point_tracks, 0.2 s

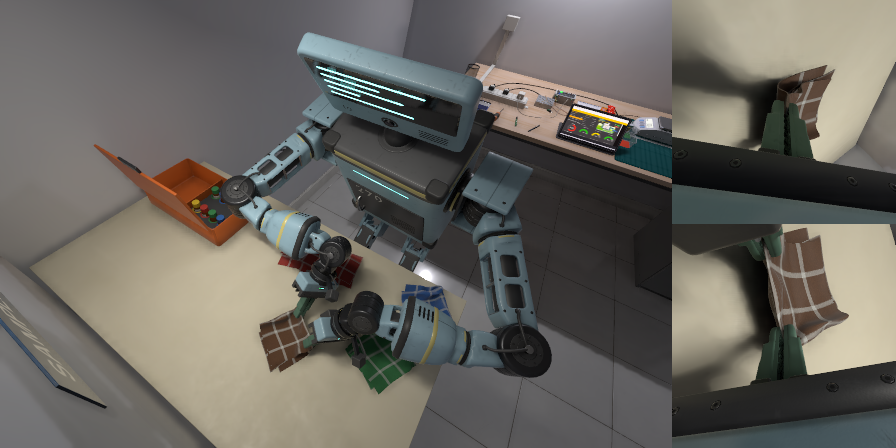R -99 243 839, -48 83 29, -72 -18 -67, 3. L -68 305 785, -65 53 55, -72 -19 -67, 3. Base. Camera 831, 6 -67 -74
0: (318.9, 277.4, 0.805)
1: (302.0, 311.5, 0.847)
2: (295.4, 311.6, 0.831)
10: (339.0, 325.4, 0.719)
11: (304.9, 342.2, 0.777)
12: (312.0, 341.5, 0.793)
base: (0.000, 0.000, 0.000)

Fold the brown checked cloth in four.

0: (320.9, 276.7, 0.806)
1: (304.6, 310.6, 0.850)
2: (298.8, 310.8, 0.837)
10: (340.9, 324.8, 0.720)
11: (308.4, 341.6, 0.781)
12: (314.6, 340.9, 0.794)
